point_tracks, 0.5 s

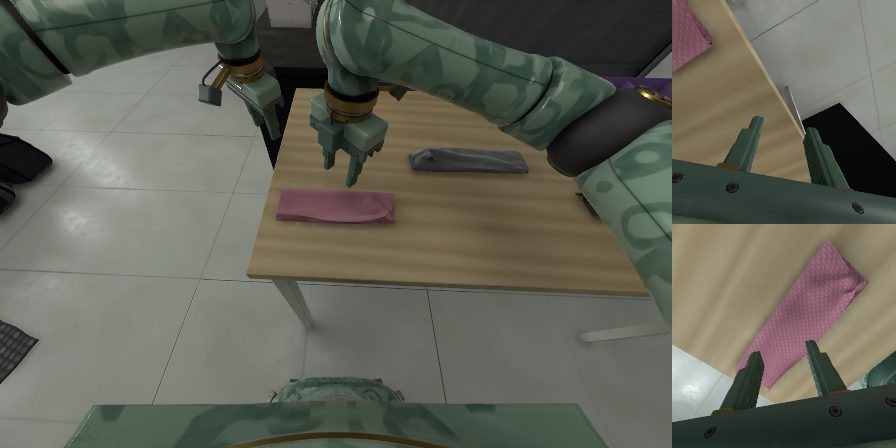R 8 -98 418, -8 50 86, 71 63 -30, 46. L -152 -213 496, -1 37 93, -73 -64 25, 46. Base. Head 0 57. Camera 401, 0 -54 -84
0: (348.0, 108.9, 0.315)
1: (326.7, 159.8, 0.428)
2: (352.7, 180.2, 0.408)
10: (246.0, 70.7, 0.385)
11: (255.8, 117.4, 0.504)
12: (275.4, 133.5, 0.488)
base: (0.000, 0.000, 0.000)
head: (-0.002, 0.999)

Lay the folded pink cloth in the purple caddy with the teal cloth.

0: (381.7, 125.2, 0.332)
1: (350.2, 174.8, 0.439)
2: (382.6, 187.4, 0.428)
10: (254.2, 99.3, 0.373)
11: (258.7, 148.3, 0.485)
12: (285.6, 157.8, 0.473)
head: (-0.005, 0.998)
